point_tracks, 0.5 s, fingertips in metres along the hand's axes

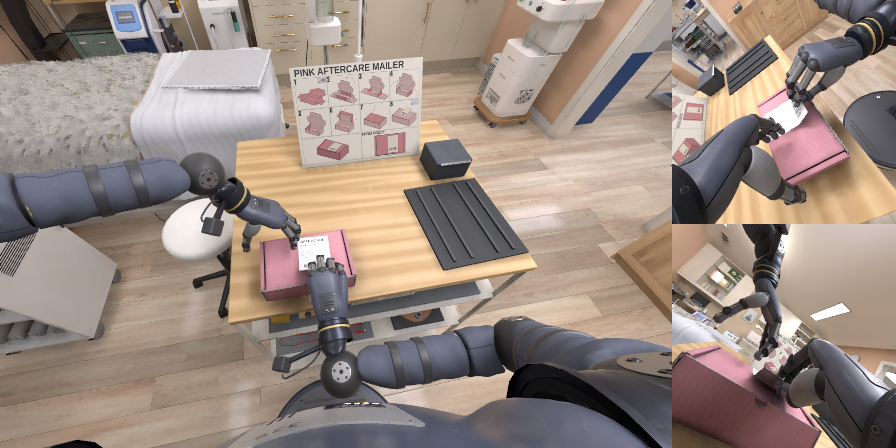R -45 98 607, -15 -32 93, -10 -94 -34, 0, tips 15 40 123, 20 51 125, 4 51 124, -12 47 120, -27 49 109. L -150 49 619, -13 67 73, -97 7 -24, 88, tips 15 5 124, 21 -99 125, 4 -98 125, -13 -99 121, -28 -98 105. Base. Head -8 54. Camera 1522, 0 -59 -81
0: (320.2, 297.6, 0.495)
1: (315.6, 270.5, 0.611)
2: (314.4, 262.7, 0.604)
3 thumb: (0.015, 0.040, 0.123)
4 index: (0.020, 0.051, 0.125)
5 middle: (0.004, 0.051, 0.124)
6 ring: (-0.012, 0.047, 0.120)
7 little: (-0.027, 0.049, 0.109)
10: (266.9, 207.0, 0.532)
11: (244.8, 246.6, 0.606)
12: (293.2, 242.3, 0.632)
13 thumb: (0.015, 0.005, 0.124)
14 index: (0.021, -0.099, 0.125)
15 middle: (0.004, -0.098, 0.125)
16 ring: (-0.013, -0.099, 0.121)
17 little: (-0.028, -0.098, 0.105)
base: (0.000, 0.000, 0.000)
head: (-0.141, 0.944)

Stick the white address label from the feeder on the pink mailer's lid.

0: (320.3, 297.0, 0.496)
1: (315.6, 270.3, 0.611)
2: (314.5, 262.4, 0.604)
3 thumb: (0.017, 0.051, 0.120)
4 index: (0.020, 0.042, 0.121)
5 middle: (0.004, 0.047, 0.123)
6 ring: (-0.012, 0.046, 0.121)
10: (291.4, 212.2, 0.559)
11: (267.5, 249.5, 0.633)
12: (313.0, 245.2, 0.659)
13 thumb: (0.015, 0.005, 0.125)
15 middle: (0.004, -0.097, 0.125)
17 little: (-0.028, -0.099, 0.105)
